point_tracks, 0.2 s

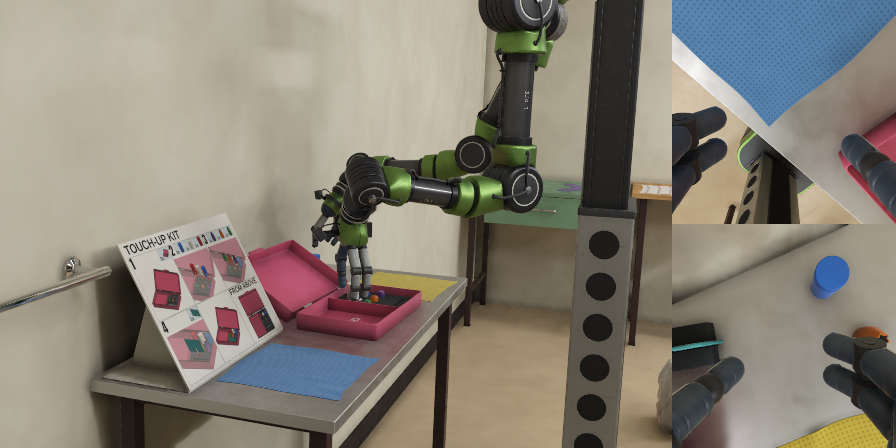R -35 48 2367, -29 88 38, 63 -12 77, 52, tips 0 -35 145, 12 34 147, -12 34 146. L 29 128 1668, -2 98 17, -34 -17 92, 76, tips 0 47 146, 12 -46 147, -12 -46 147. Base. Camera 1418, 2 -99 -17
0: (334.8, 202.9, 2.321)
1: (314.8, 241.4, 2.339)
2: (330.7, 237.9, 2.394)
3: (0.000, -0.035, 0.145)
4: (0.012, 0.034, 0.147)
5: (-0.012, 0.034, 0.146)
10: (351.0, 227.7, 1.647)
11: (341.2, 279.9, 1.712)
12: (358.0, 291.2, 1.623)
13: (0.000, 0.047, 0.146)
14: (0.012, -0.046, 0.147)
15: (-0.012, -0.046, 0.147)
base: (0.000, 0.000, 0.000)

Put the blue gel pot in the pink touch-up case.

0: (334.2, 210.2, 2.379)
1: (310.0, 243.6, 2.409)
2: (321.9, 236.6, 2.469)
3: (0.000, -0.036, 0.146)
5: (-0.012, 0.035, 0.146)
10: (351.1, 227.7, 1.647)
11: (341.3, 279.8, 1.712)
12: (358.1, 291.2, 1.623)
13: (0.000, 0.048, 0.146)
